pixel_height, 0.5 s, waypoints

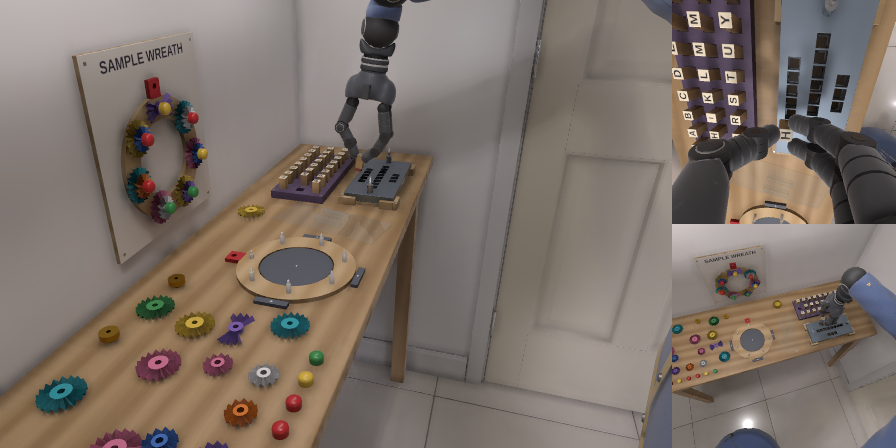R 58 382 1137, -13 99 -8, 95 10 -30, 8, tips 0 -16 176, 15 14 177, -15 15 178. Base. Camera 478, 0 45 89, 100 0 0

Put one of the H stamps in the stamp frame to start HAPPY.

R363157079500500500492t500505498i500497499m500495498 B500500500
